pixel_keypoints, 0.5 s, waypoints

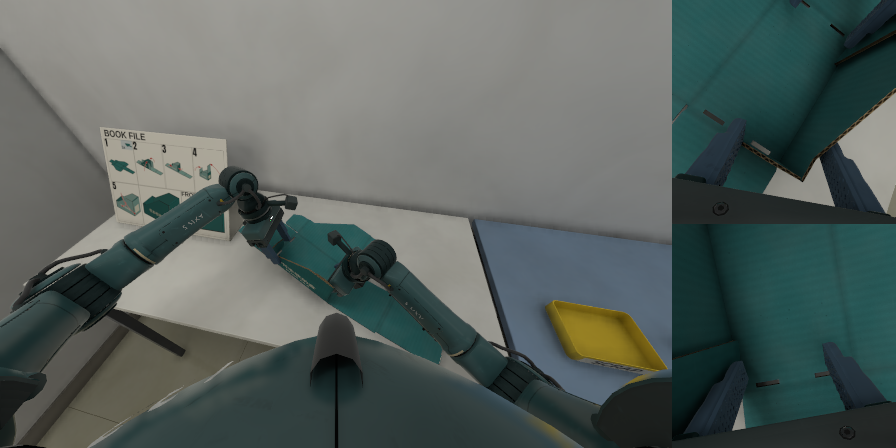R -13 147 608, -44 37 82, 52 -63 57, 69. L -146 64 595, 26 71 66, -18 70 -69, 67. Base. Head 0 46. Camera 578, 0 -70 -72

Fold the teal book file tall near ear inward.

R501580461469608469494570474 L458492624462552622465523605 B500500500
